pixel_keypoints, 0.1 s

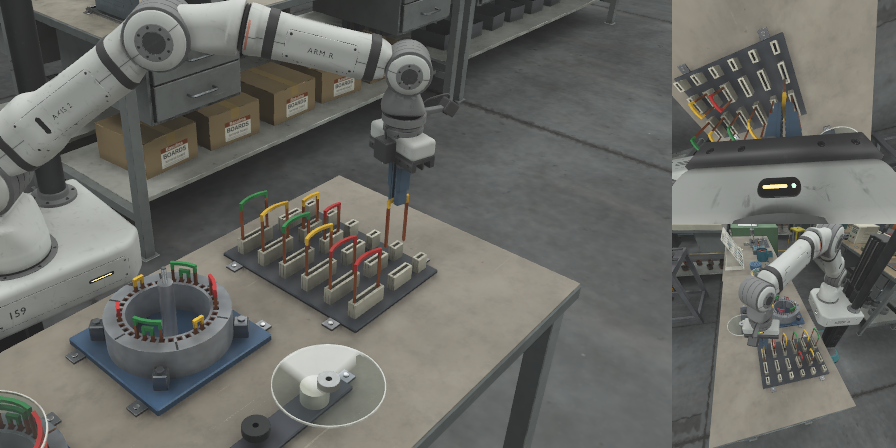R 103 -47 1252, -3 84 53, 56 46 -69, 4. Camera 1675, 3 -84 -54

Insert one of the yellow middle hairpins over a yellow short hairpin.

R557351486550446486555454488
